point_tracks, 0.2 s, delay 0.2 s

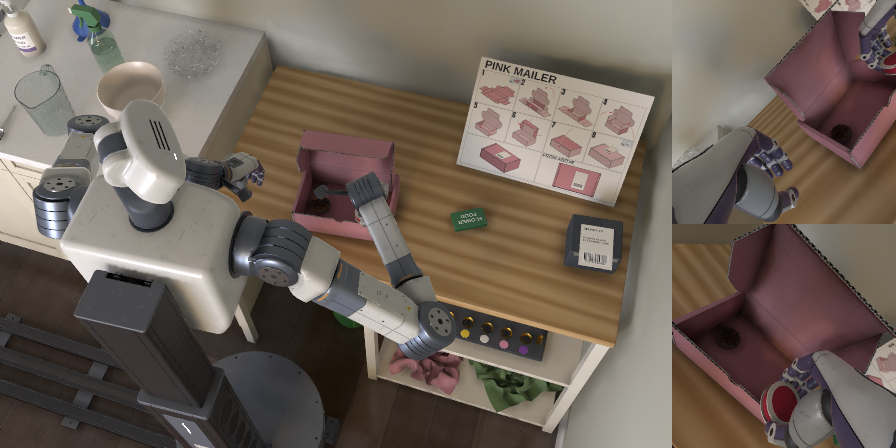R 71 -27 1753, 6 63 77, 10 -78 62, 45, tips 15 18 124, 21 77 125, 3 78 125, -12 73 122, -28 74 109. L -204 -93 1764, 12 45 89, -53 78 -32, 21, tips 15 -29 124, 21 -65 125, 4 -65 126, -13 -65 121, -28 -68 109. Base. Camera 2399, -7 -52 -85
0: (362.7, 178.5, 1.660)
1: (363.2, 222.1, 1.732)
2: (365.0, 201.7, 1.773)
3: (0.015, 0.018, 0.124)
4: (0.021, 0.077, 0.125)
5: (0.003, 0.078, 0.125)
6: (-0.012, 0.073, 0.122)
7: (-0.028, 0.074, 0.109)
10: (240.2, 159.9, 1.657)
11: (247.2, 191.8, 1.757)
12: (256.6, 179.0, 1.770)
13: (0.015, -0.029, 0.124)
14: (0.021, -0.065, 0.125)
15: (0.004, -0.065, 0.126)
16: (-0.013, -0.065, 0.121)
17: (-0.028, -0.068, 0.109)
base: (0.000, 0.000, 0.000)

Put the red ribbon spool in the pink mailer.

0: (337.7, 166.3, 1.709)
1: (340.5, 204.1, 1.794)
2: (341.2, 187.9, 1.822)
3: (0.016, 0.038, 0.120)
4: (0.021, 0.064, 0.123)
5: (0.004, 0.071, 0.124)
6: (-0.012, 0.071, 0.122)
10: (240.2, 159.8, 1.658)
11: (247.2, 191.8, 1.757)
12: (256.7, 179.0, 1.770)
13: (0.015, -0.029, 0.125)
14: (0.021, -0.065, 0.126)
